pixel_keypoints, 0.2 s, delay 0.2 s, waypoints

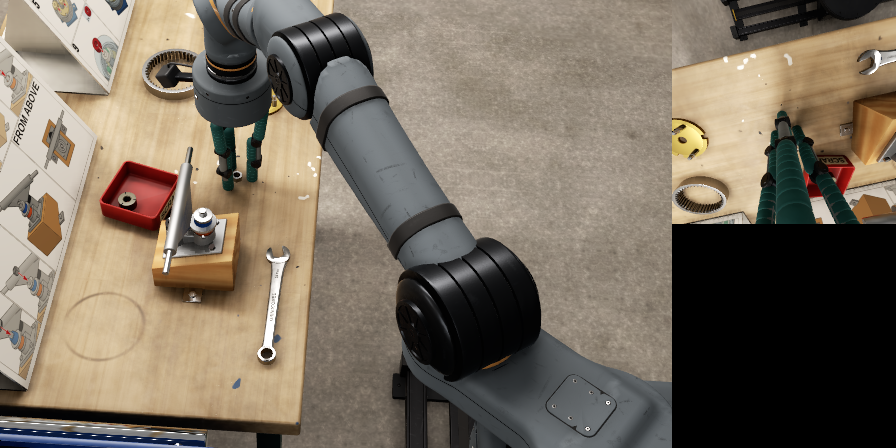R -140 -74 1420, -4 63 78, 46 70 -54, 27. Camera 1076, 5 -63 -77

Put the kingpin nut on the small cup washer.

R398335502394408502406441502
